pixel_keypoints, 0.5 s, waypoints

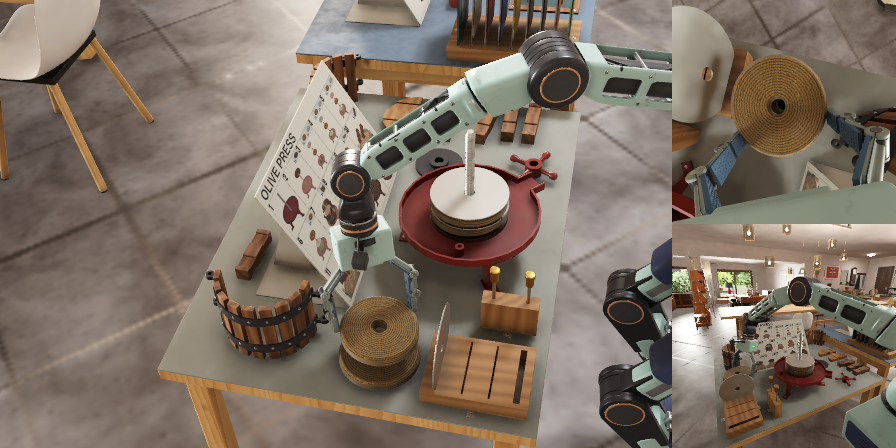R 67 164 1565, 15 87 47, -97 23 -12, 129. Base. Camera 1274, -9 -72 -69

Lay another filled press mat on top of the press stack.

R542430458590510459512539459 B500500500
